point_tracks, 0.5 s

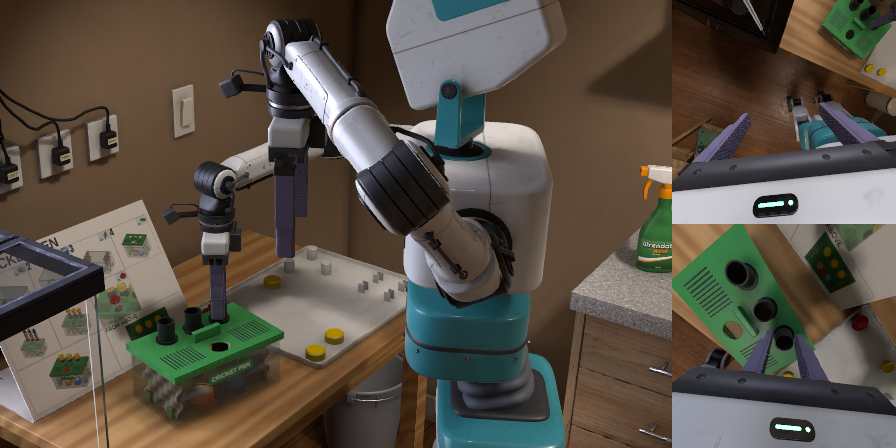R -224 158 1933, -2 92 40, -5 -40 92, 41. L -60 5 1398, -2 92 40, 9 -40 91, 128. Base. Camera 1063, 2 -92 -40
0: (216.3, 248.6, 1.886)
1: (217.0, 313.1, 1.905)
2: (218.9, 298.0, 1.961)
10: (291.7, 144.2, 1.351)
11: (298.0, 205.9, 1.466)
12: (284.0, 248.7, 1.331)
base: (0.000, 0.000, 0.000)

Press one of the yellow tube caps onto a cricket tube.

0: (217.1, 234.7, 1.875)
1: (217.9, 299.7, 1.895)
2: (219.5, 284.8, 1.951)
10: (291.6, 144.3, 1.350)
11: (298.0, 206.0, 1.466)
12: (284.0, 248.8, 1.331)
